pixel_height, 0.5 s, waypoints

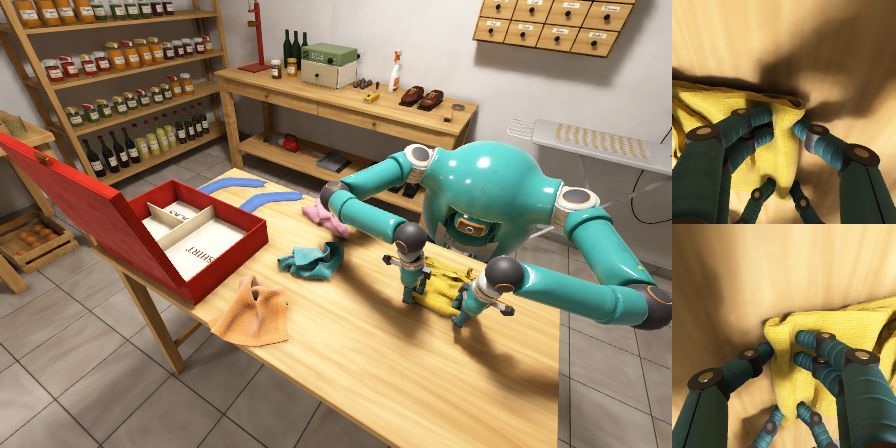R 253 692 558, 26 96 9, 50 -21 84, 19, tips 0 -18 146, 12 19 147, -12 17 147. L 357 691 499, -4 96 27, -50 22 -84, 18, tips 0 17 145, 12 -19 146, -12 -17 147. Base. Camera 714, 3 63 78, 100 -5 0

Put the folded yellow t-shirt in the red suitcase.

R414292021500500500481t500509499i500494500m500489499 L457311020500500500482t500491500i500506501m500509500 B500500500
